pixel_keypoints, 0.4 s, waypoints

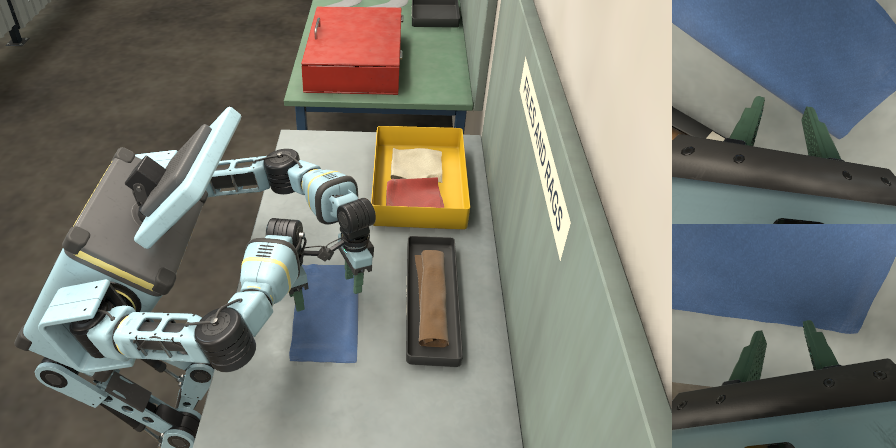R -97 184 1629, 9 77 63, 35 57 -75, 45. L 44 145 1671, -1 79 61, -36 -57 74, 46. Base. Camera 1276, -3 -76 -65

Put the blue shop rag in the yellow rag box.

R460559526466596526464625527 L517561497516598501515627500
